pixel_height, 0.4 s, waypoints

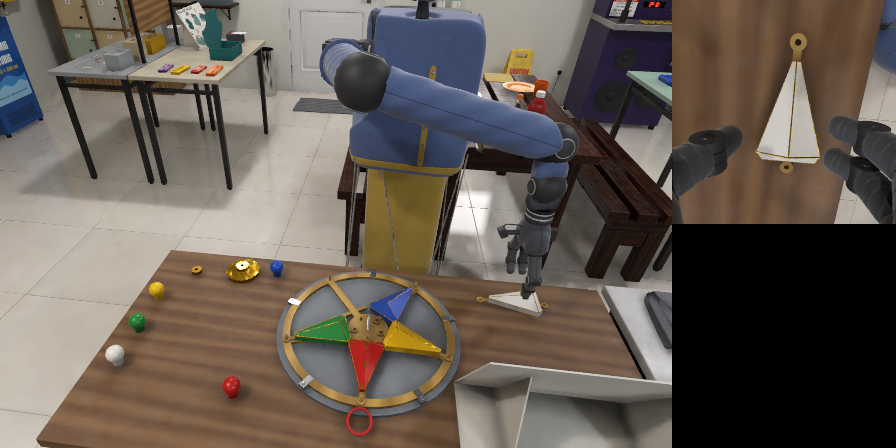R 478 738 824, 3 100 -4, 11 4 99, 70, tips 0 -46 177, 15 46 178, -15 46 179. Base. Camera 830, 1 57 82, 100 -1 0

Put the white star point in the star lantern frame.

R524278090504503502501t500500500i500501500m500500500
